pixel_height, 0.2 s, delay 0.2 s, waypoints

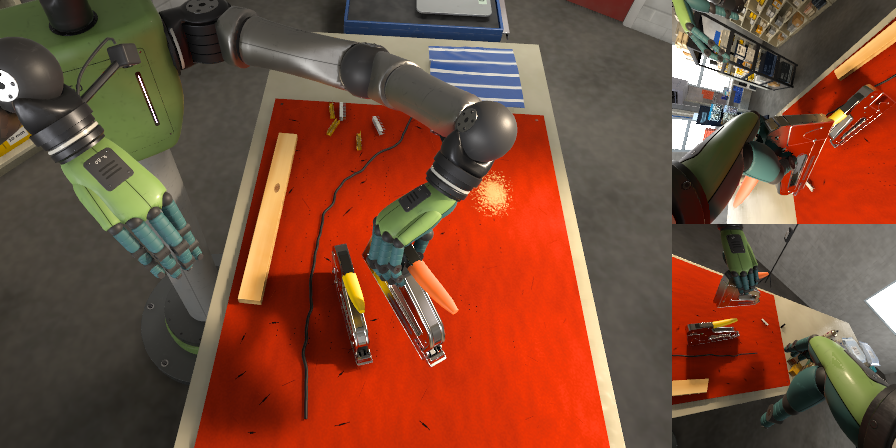R -219 525 352, 0 100 0, 79 0 -62, 96, tips 15 -12 123, 21 106 124, 4 106 125, -13 107 122, -28 104 102. L 95 633 361, 9 92 -39, 97 0 22, 17, tips 20 -34 123, 16 -67 125, 4 -64 125, -13 -60 120, -28 -62 109. Camera 893, 0 82 57, 100 0 0

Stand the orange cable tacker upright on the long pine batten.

R158229368 L359217272500513500486t495462479i504529488m501511495r501502499l500500500
